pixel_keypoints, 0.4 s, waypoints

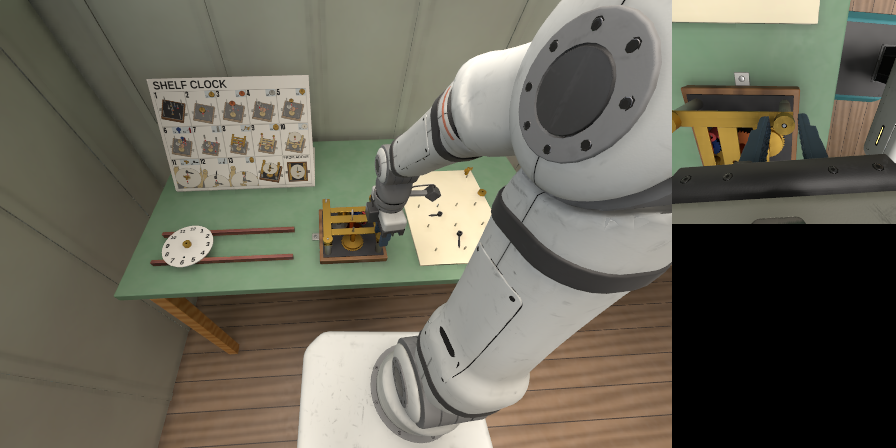R 111 27 659, 0 60 80, 15 79 -60, 31. Camera 625, 0 -60 -80

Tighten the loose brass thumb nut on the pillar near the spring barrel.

R552467500535508490553522510
